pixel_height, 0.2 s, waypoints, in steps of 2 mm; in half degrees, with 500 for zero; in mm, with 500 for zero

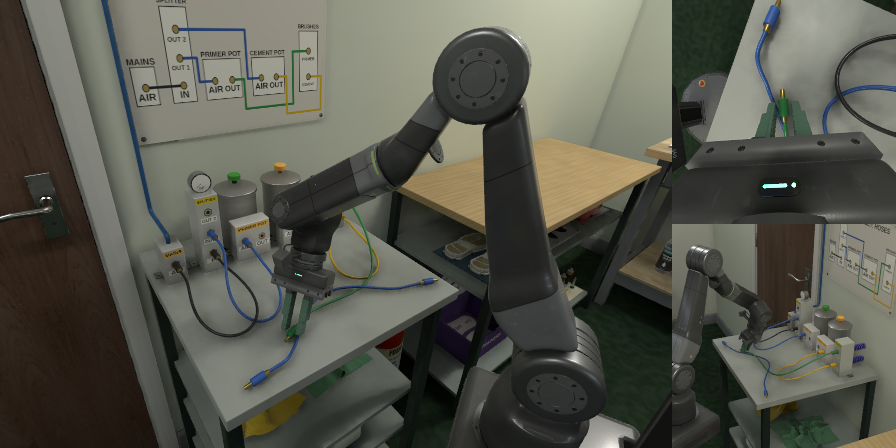R -63 537 560, -17 91 -37, -90 0 43, 21. Camera 1398, 2 48 88, 100 -4 0

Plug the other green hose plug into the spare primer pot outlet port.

R289323430500500500499
